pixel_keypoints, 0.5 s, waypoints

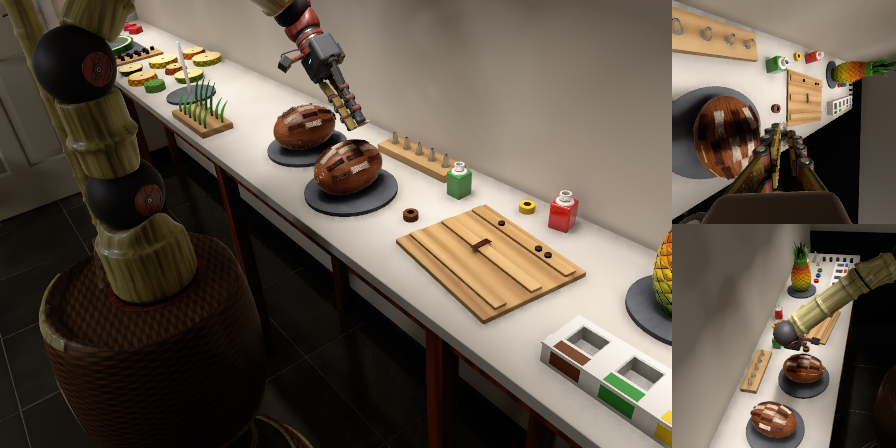R 41 -223 1170, 49 86 -11, 28 -28 -92, 11. Base. Camera 1510, -11 -83 -55

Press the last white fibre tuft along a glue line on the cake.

R460299596487358573489348581 B500500500
